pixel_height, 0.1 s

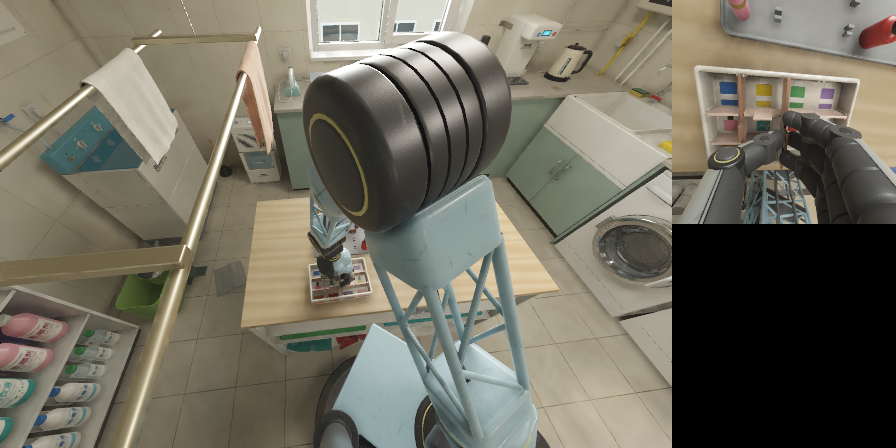R 12 796 349, 13 99 2, 98 -14 17, 0, tips 0 -10 175, 30 6 176, 0 12 179, -30 5 176. Base. Head 31 53. Camera 874, 0 80 60, 100 0 0

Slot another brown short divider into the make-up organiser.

R338276073502500495500t500507497i500499500m500489495r500499499 B500500500 E499500
